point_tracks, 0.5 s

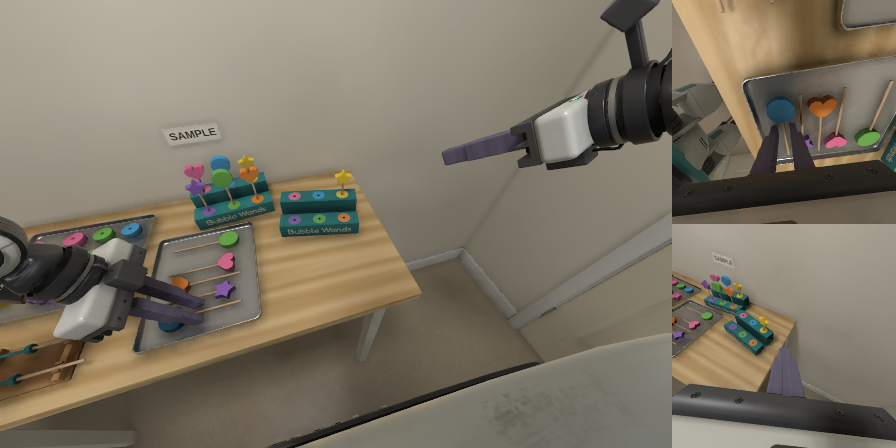R 194 -113 384, -45 -2 89, 81 -44 39, 0. L -263 161 428, 38 53 76, -29 -71 64, 20. Base. Camera 447, 0 -67 -74
0: (542.0, 130.6, 0.277)
1: (448.1, 156.7, 0.380)
2: (455.4, 152.8, 0.388)
10: (123.2, 290.0, 0.337)
11: (194.2, 299.8, 0.441)
12: (192.0, 320.4, 0.415)
base: (0.000, 0.000, 0.000)

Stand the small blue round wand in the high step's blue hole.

0: (541.9, 130.8, 0.277)
1: (448.0, 156.8, 0.380)
2: (455.5, 152.9, 0.388)
10: (122.6, 289.7, 0.336)
11: (193.3, 304.4, 0.434)
12: (192.2, 314.8, 0.421)
